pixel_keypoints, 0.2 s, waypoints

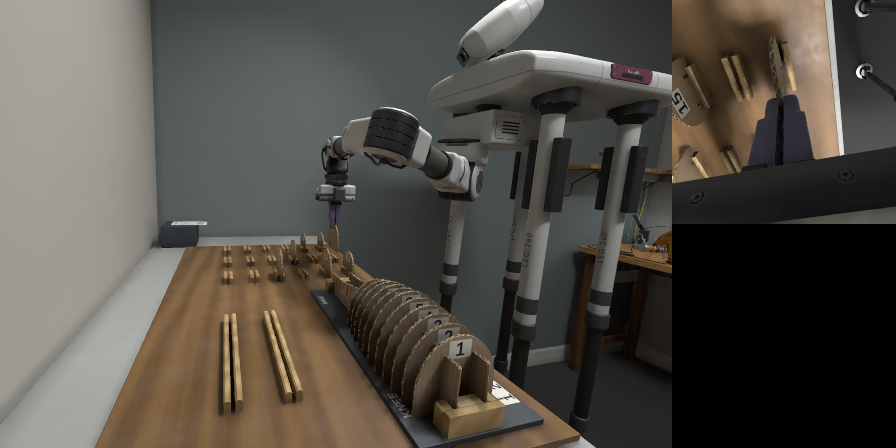R -6 2 1031, -5 98 17, 95 -1 32, 3. Base. Camera 286, 5 -99 -16

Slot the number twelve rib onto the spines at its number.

R502420458497481459501481458 B500500500
